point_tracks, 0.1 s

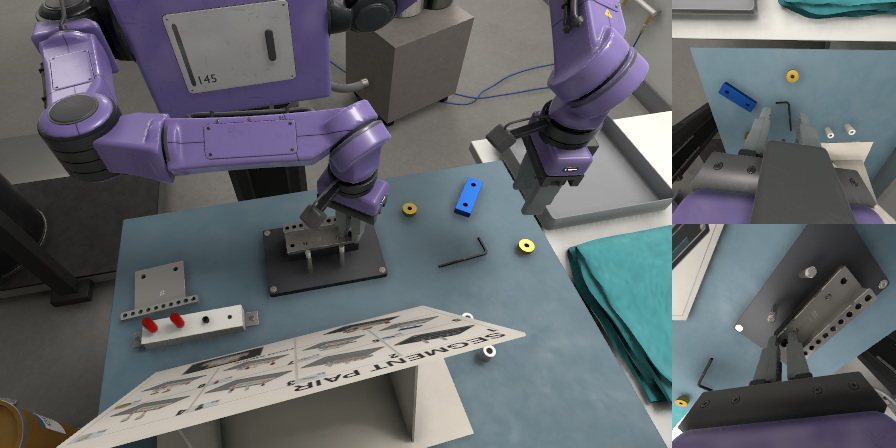R 26 10 702, 2 58 82, -89 -37 28, 13. L 290 -44 633, 2 58 81, 2 81 -58, 38. Base. Camera 1537, -2 -58 -81
0: (351.4, 181.7, 0.604)
1: (359.4, 232.7, 0.697)
2: (341.4, 225.2, 0.706)
10: (561.0, 133.7, 0.536)
11: (533.6, 209.1, 0.617)
12: (522.7, 179.1, 0.650)
base: (0.000, 0.000, 0.000)

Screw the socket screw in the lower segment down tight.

0: (351.1, 181.2, 0.604)
1: (360.4, 227.0, 0.704)
2: (340.7, 230.1, 0.701)
10: (561.0, 133.7, 0.536)
11: (533.6, 209.2, 0.617)
12: (522.7, 179.2, 0.651)
